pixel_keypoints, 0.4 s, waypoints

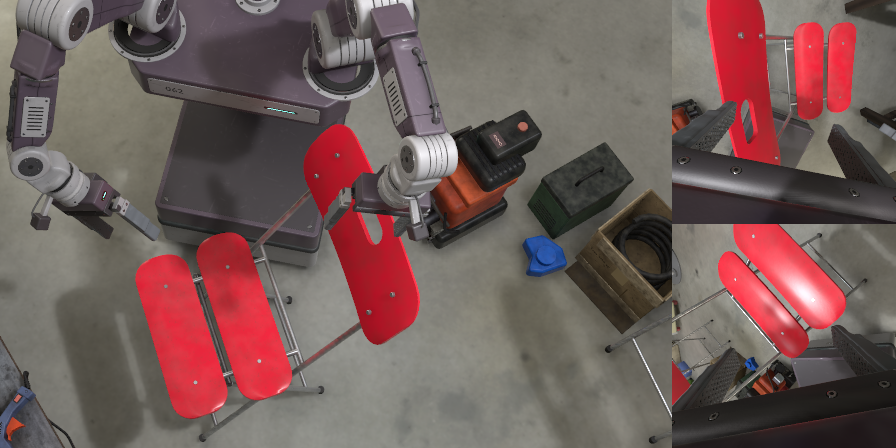R -384 14 1747, 47 49 73, -83 -2 55, 110. L 47 1 1554, -31 37 88, -95 -10 -30, 110. Camera 2289, 6 -38 -92

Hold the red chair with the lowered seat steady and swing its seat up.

R232491593297532559274543575 L611482514537521499601523516
